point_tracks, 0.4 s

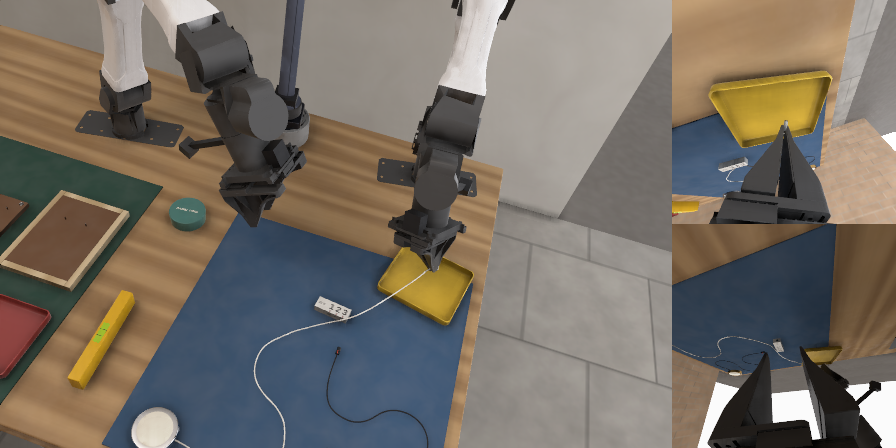R -119 -18 864, 34 78 53, 39 -63 67, 40. L 161 67 927, -10 91 40, 74 33 -58, 3. Camera 1621, 11 -65 -75
0: (222.2, 144.4, 0.800)
1: (247.3, 223.6, 0.844)
2: (266.4, 199.3, 0.884)
10: (446.3, 195.4, 0.879)
11: (439.2, 266.4, 0.920)
12: (427.4, 261.1, 0.933)

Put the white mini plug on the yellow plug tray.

0: (218.8, 141.6, 0.800)
1: (243.9, 220.9, 0.844)
2: (263.1, 196.8, 0.884)
10: (446.3, 194.9, 0.884)
11: (438.5, 265.4, 0.925)
12: (428.2, 260.9, 0.937)
